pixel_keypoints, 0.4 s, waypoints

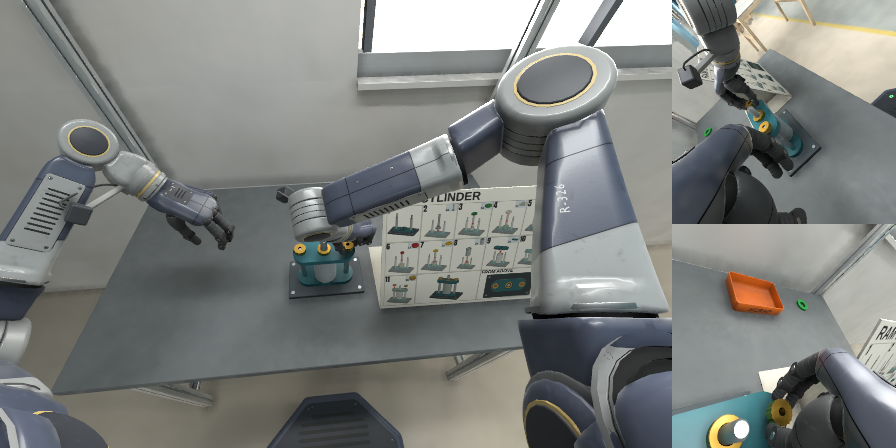R 27 49 603, 0 65 76, 65 -58 50, 20, tips 15 29 124, 24 64 125, 6 64 125, -10 40 60, -21 40 54. L -263 35 533, 0 64 77, -100 -6 5, 40, tips 15 -20 124, 23 -74 126, 6 -74 125, -10 -40 66, -21 -39 60. Base. Head -5 50. Camera 647, 0 -64 -77

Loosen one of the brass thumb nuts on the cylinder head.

R513477499512536503510523496t501520494i499491498m499491497r500501497l500501497 L348462500359522500387524501t500500500i500500500m500500500r500500501l500500498 B500500500
